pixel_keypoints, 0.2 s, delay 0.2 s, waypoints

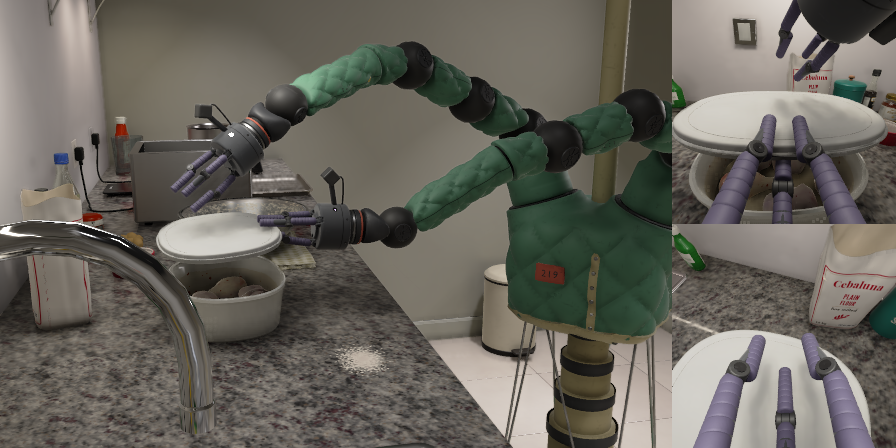R -254 -52 1216, -67 67 -31, -73 -53 44, 41. L -124 3 1242, -97 -2 -25, -17 -69 71, 20. Camera 466, -1 -97 -24

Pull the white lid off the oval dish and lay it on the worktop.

R402387500364467501341440501 L518510469450502463451516473
